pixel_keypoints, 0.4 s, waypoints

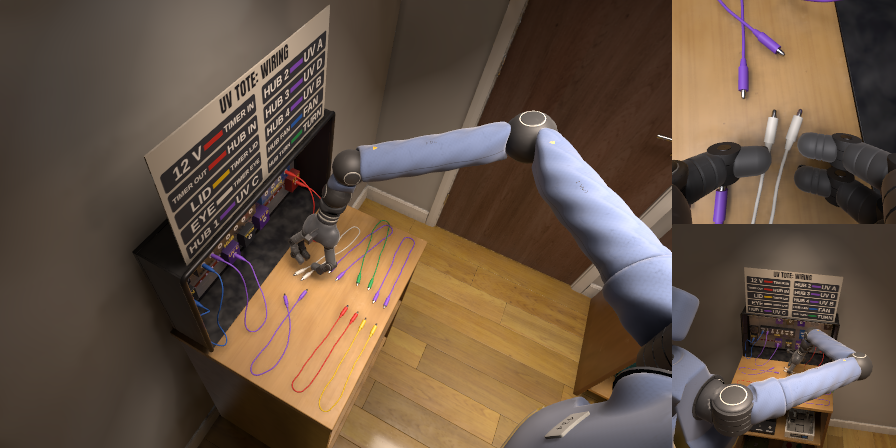R -83 120 1292, -32 76 57, -77 -56 30, 20, tips 0 -22 159, 15 20 160, -15 20 160. Base. Camera 1132, 7 -61 -79

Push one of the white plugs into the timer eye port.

R483517502476568501465555503t500500500i500500500m500501500 B500500500
